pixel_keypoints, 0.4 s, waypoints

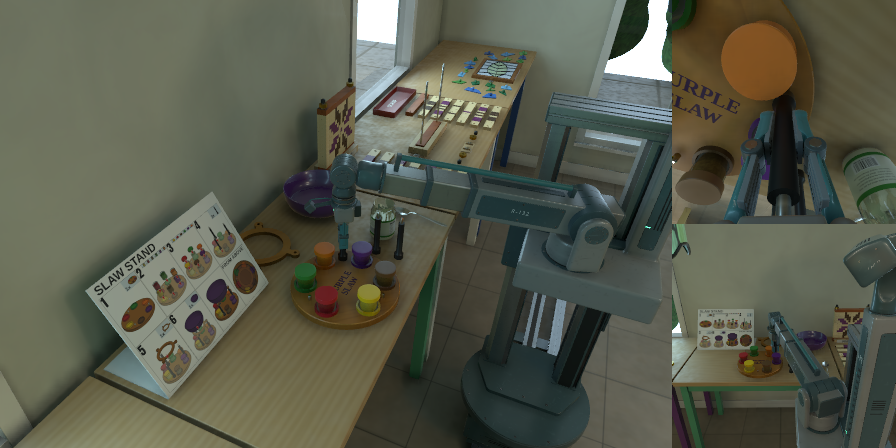R 20 49 1467, 0 82 57, -9 -57 82, 17. Base. Camera 971, 0 -82 -58

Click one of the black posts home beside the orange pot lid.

R507470499507532494505515504 B500500500
